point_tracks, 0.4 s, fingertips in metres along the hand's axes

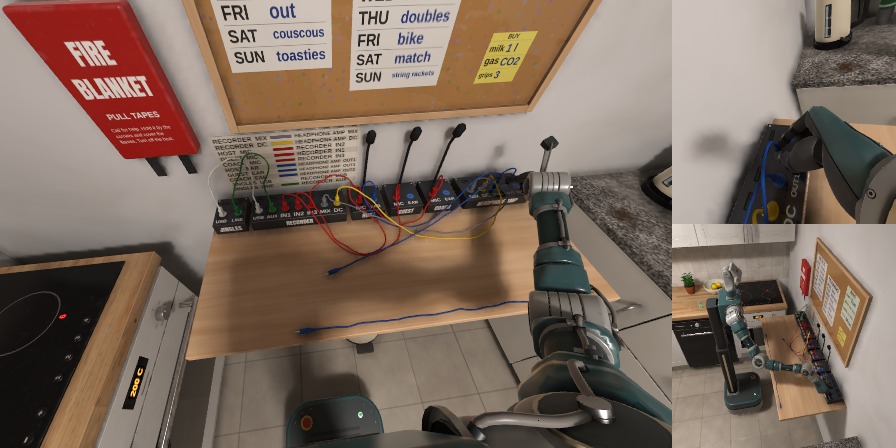R 559 -142 774, -17 -20 96, 98 -2 17, 0, tips 12 37 125, 16 56 126, 6 45 63, -10 43 56, -22 42 51. Base. Head -7 52. Camera 1527, 0 -62 -79
0: (550.6, 179.0, 0.659)
1: (509.1, 178.0, 0.773)
2: (514.5, 178.1, 0.776)
3 thumb: (0.012, 0.037, 0.125)
4 index: (0.016, 0.056, 0.126)
5 middle: (0.006, 0.045, 0.063)
6 ring: (-0.010, 0.043, 0.056)
7 little: (-0.022, 0.042, 0.051)
base: (0.000, 0.000, 0.000)
head: (-0.121, 0.900)

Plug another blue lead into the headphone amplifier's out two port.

0: (547.5, 183.0, 0.663)
1: (508.1, 179.8, 0.777)
2: (513.8, 179.5, 0.780)
3 thumb: (0.019, 0.070, 0.110)
4 index: (0.022, 0.025, 0.110)
5 middle: (0.006, 0.045, 0.064)
7 little: (-0.021, 0.042, 0.051)
